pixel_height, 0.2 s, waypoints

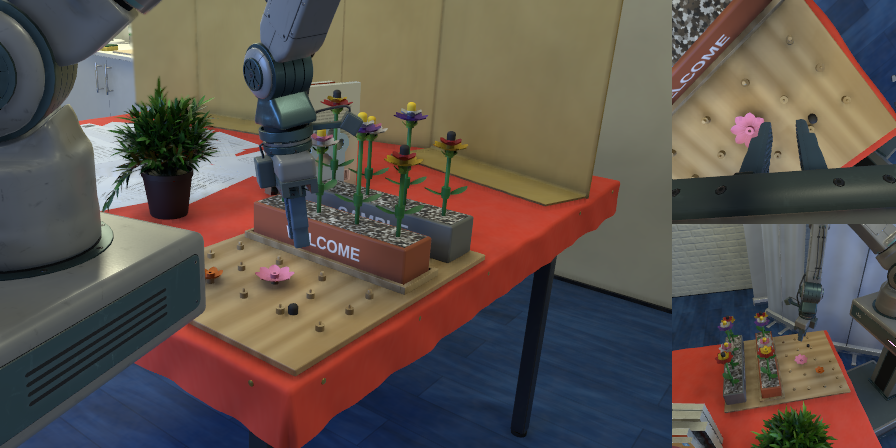R -38 334 866, 13 99 3, 25 0 -97, 24. Base. Camera 442, 1 34 94, 100 -4 0

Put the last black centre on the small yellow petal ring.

R293267072500514497500 B500500500
